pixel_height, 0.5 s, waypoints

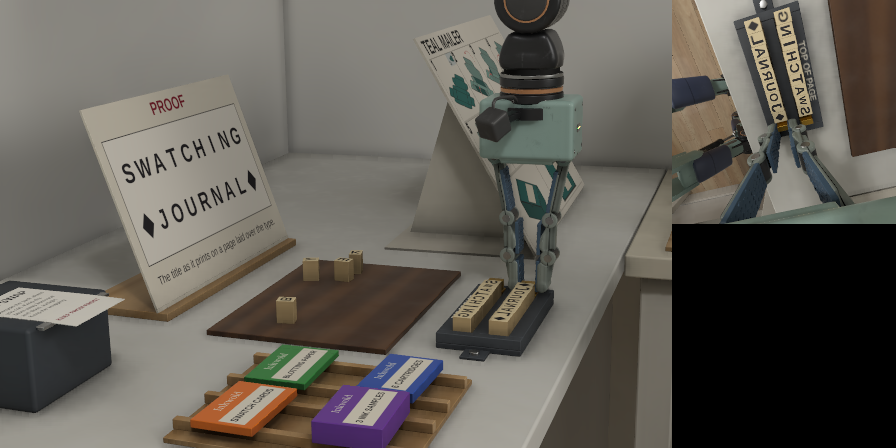R 194 337 1129, 0 100 0, -93 1 36, 15. Camera 377, -1 24 97, 100 3 0

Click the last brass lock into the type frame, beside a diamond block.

R527269040500500500485
